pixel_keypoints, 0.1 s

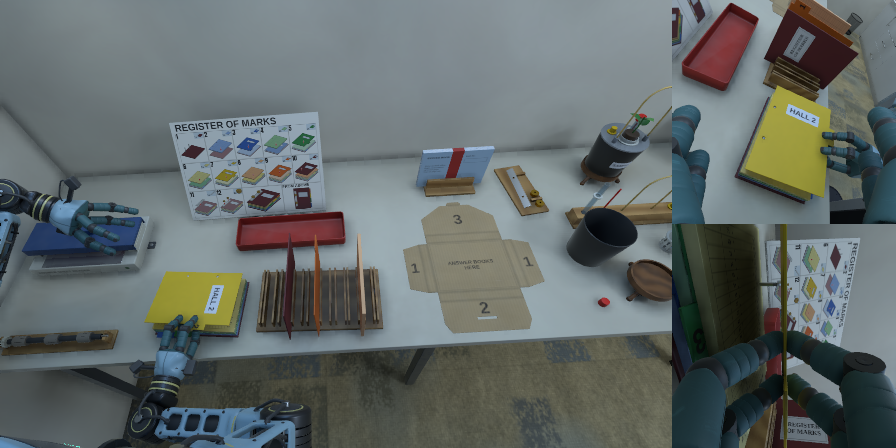R -359 237 877, 6 -76 64, -3 -64 -76, 0, tips 19 -5 130, 19 6 130, -19 6 131, -19 -5 131. L -495 14 836, 89 32 34, 17 46 -87, 112, tips 19 66 131, 19 -66 131, -19 -66 131, -19 66 131. Base. Camera 909, -3 -58 -81

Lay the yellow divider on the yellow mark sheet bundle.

R335721505354649507351643507t500528481i500460463m500458461r500541462 L227482500 B500500500
